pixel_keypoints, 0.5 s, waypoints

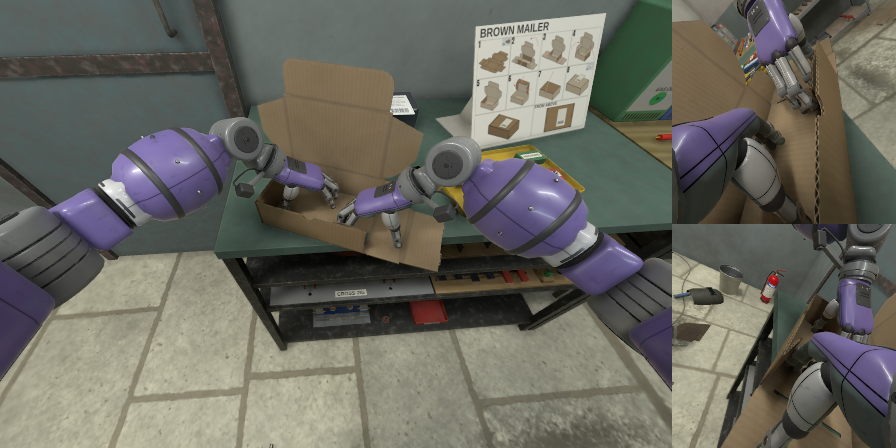R 69 27 544, -2 69 73, -96 -20 17, 96, tips 15 -12 123, 21 104 125, 4 107 125, -13 107 122. L -61 -42 605, 0 53 85, -98 16 -10, 94, tips 15 9 124, 21 -100 126, 4 -100 125, -13 -101 122. Base. Head -5 51. Camera 458, 0 -63 -78

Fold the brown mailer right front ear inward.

R554449504572525503518502512t500500500i500504499m500499500r500498500 L468428527451485522493476520t505483503i500501499m501505502r500501499 B500500500
